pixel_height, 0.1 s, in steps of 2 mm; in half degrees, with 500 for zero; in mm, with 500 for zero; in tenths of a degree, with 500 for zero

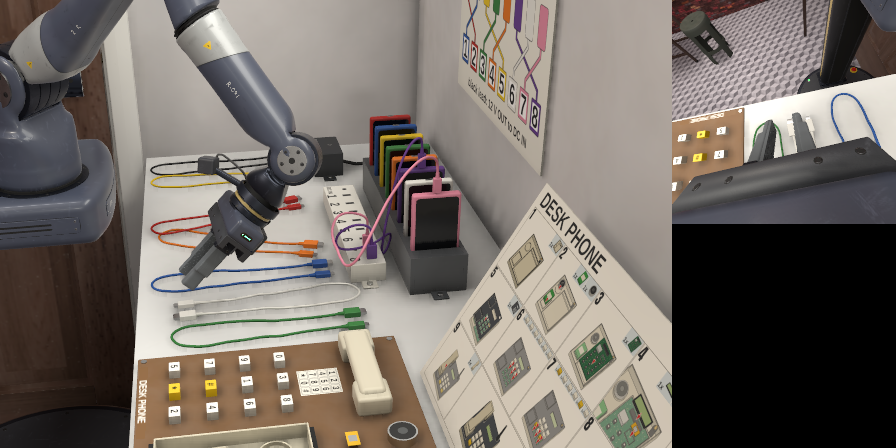R -212 661 1181, -68 71 -17, -24 0 97, 26. Base. Camera 1535, 0 44 90, 100 1 0

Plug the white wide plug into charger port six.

R191275435 B500500500
